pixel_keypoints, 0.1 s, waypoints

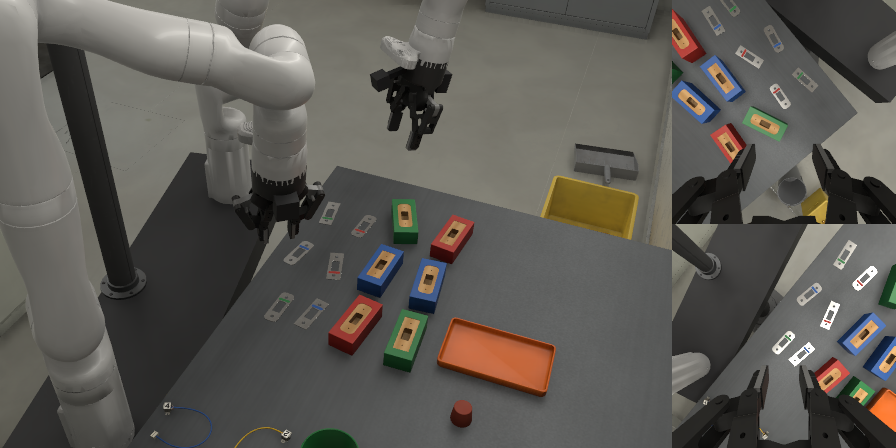R -88 5 1112, -7 62 78, 96 -18 23, 35. L 123 -169 1324, -22 81 55, -44 -58 68, 62. Camera 905, 1 -77 -64

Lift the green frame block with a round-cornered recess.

R437442511423517517458516508 L585274512552354502584381510
